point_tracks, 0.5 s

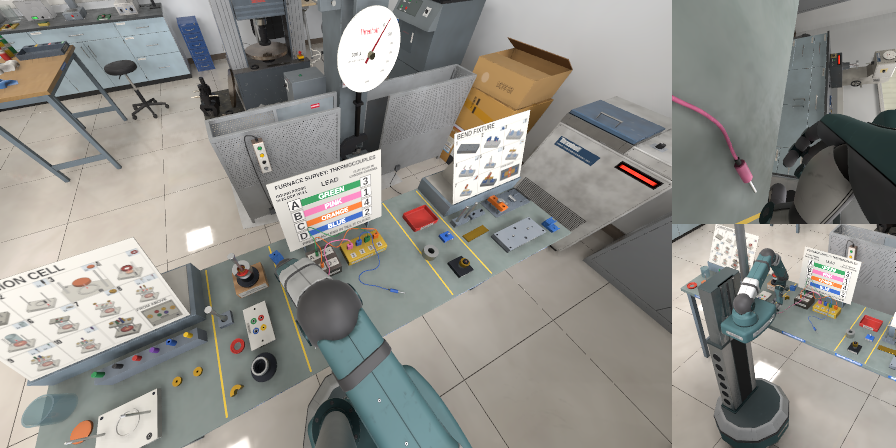R -61 355 725, -15 95 29, 97 20 -15, 13, tips 17 27 106, 17 67 108, 6 43 75. Base. Head 65 55. Camera 848, 0 -57 -82
0: (320.9, 301.2, 0.690)
1: (311.1, 331.2, 0.727)
2: (321.0, 334.0, 0.722)
3: (0.017, 0.027, 0.106)
4: (0.017, 0.067, 0.108)
5: (0.006, 0.043, 0.075)
base: (0.000, 0.000, 0.000)
head: (1.135, 0.960)

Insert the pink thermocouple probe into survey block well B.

0: (320.9, 304.9, 0.727)
1: (311.6, 332.7, 0.766)
2: (320.9, 335.4, 0.761)
3: (0.017, 0.026, 0.105)
